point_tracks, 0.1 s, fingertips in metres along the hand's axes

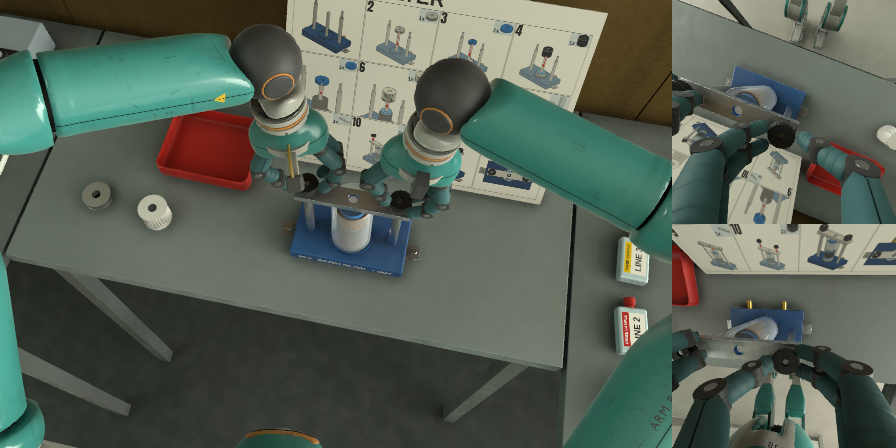R 82 -30 822, -12 39 91, 98 16 6, 21, tips 0 -19 144, 12 19 146, -12 18 146. L -42 -57 832, 11 43 90, -99 14 6, 29, tips 0 22 144, 12 -24 146, -12 -24 147. Base. Camera 905, 0 -41 -91
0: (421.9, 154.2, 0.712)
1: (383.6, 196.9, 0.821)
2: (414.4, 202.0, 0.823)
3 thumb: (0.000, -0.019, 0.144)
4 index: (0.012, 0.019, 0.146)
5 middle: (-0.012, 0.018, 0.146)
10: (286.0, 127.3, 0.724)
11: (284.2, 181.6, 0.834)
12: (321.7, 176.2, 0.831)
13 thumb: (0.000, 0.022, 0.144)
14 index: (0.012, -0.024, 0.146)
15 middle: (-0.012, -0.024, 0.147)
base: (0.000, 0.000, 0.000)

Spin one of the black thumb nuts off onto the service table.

0: (422.2, 154.2, 0.711)
1: (389.5, 200.5, 0.818)
2: (408.6, 198.5, 0.823)
3 thumb: (0.000, 0.001, 0.136)
4 index: (0.012, 0.003, 0.140)
5 middle: (-0.012, 0.002, 0.140)
10: (286.2, 127.0, 0.724)
11: (284.4, 176.6, 0.837)
12: (321.4, 181.2, 0.827)
13 thumb: (0.000, 0.023, 0.144)
15 middle: (-0.012, -0.025, 0.147)
